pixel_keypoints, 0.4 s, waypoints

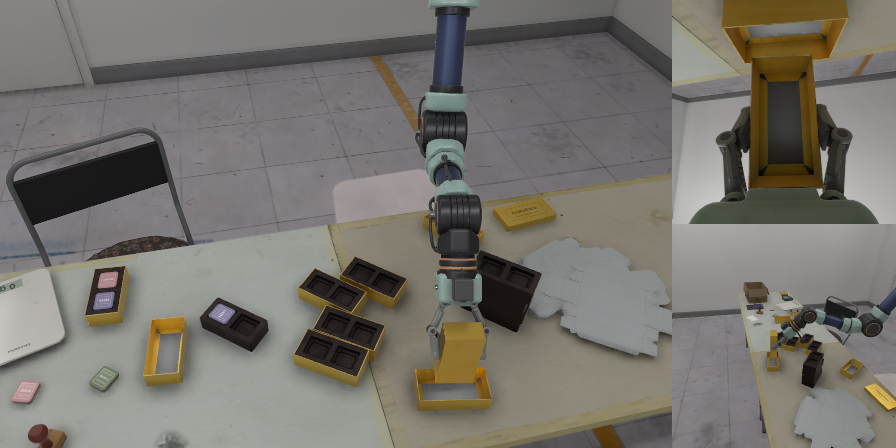R 207 217 957, 0 100 -2, 100 0 0, 64. Base. Camera 946, 0 -73 -69

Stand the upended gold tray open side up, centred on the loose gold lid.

R659515462647623493695617463
